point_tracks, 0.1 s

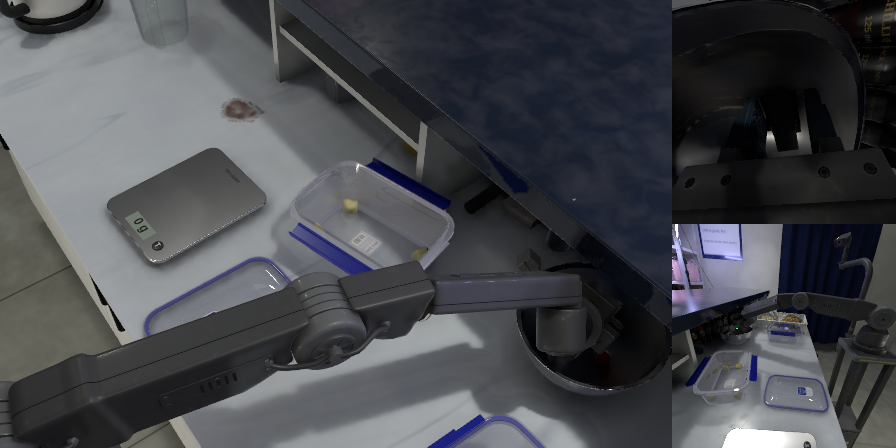R 359 125 1069, 50 0 87, 54 -78 -32, 38. Camera 936, -1 -66 -75
0: (572.0, 322.8, 0.965)
1: (578.2, 328.0, 1.079)
2: (605.4, 297.1, 1.060)

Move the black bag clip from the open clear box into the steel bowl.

0: (571.7, 322.9, 0.965)
1: (576.6, 329.9, 1.080)
2: (607.1, 295.2, 1.059)
